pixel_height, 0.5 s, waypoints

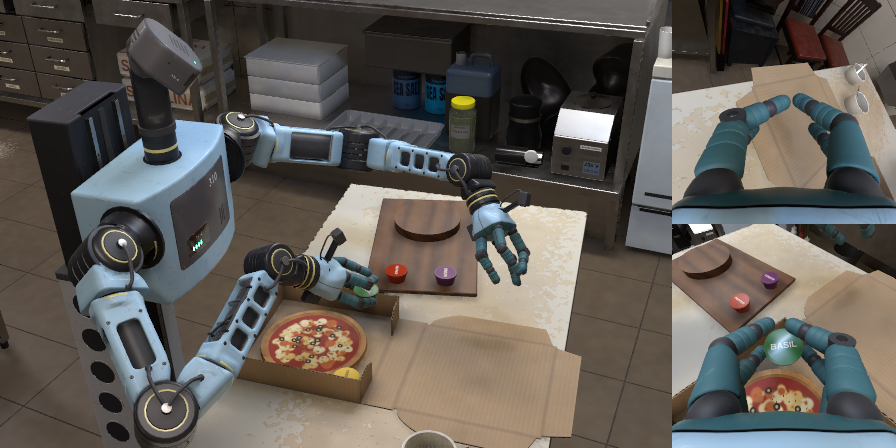R 12 851 1203, 72 53 44, 51 2 -86, 10, tips 19 -17 131, 19 9 129, -19 26 133, -19 -27 134. L 281 837 1200, 27 56 -78, -64 -50 -58, 1, tips 19 16 131, 19 -1 127, -19 -37 131, -19 37 131. Base. Camera 961, -3 51 86, 100 5 0

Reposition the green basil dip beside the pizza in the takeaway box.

R373313036498499501499t500500500i500500500m500494499r500505500 L517274125504510488501t500501500i500499500m500500500r500500500 B500500500
